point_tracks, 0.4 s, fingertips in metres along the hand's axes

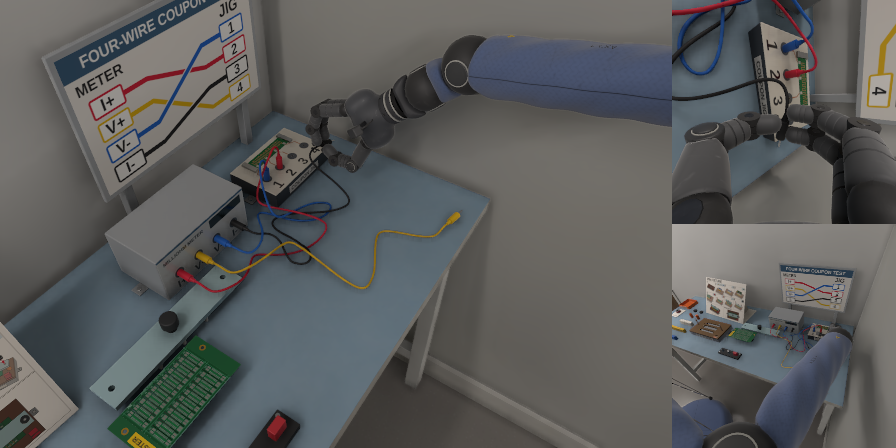R -30 -159 1076, -70 27 66, -49 -85 -18, 5, tips 0 -15 158, 15 12 160, -15 13 160. Base. Camera 759, 0 -68 -73
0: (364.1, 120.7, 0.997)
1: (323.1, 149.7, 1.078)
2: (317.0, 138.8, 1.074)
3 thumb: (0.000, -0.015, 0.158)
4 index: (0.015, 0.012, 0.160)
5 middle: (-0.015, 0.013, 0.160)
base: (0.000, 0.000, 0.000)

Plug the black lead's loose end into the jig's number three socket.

0: (363.7, 130.6, 1.009)
1: (311.8, 145.7, 1.072)
2: (311.0, 135.8, 1.072)
3 thumb: (0.000, -0.011, 0.156)
4 index: (0.015, 0.009, 0.158)
5 middle: (-0.015, 0.009, 0.158)
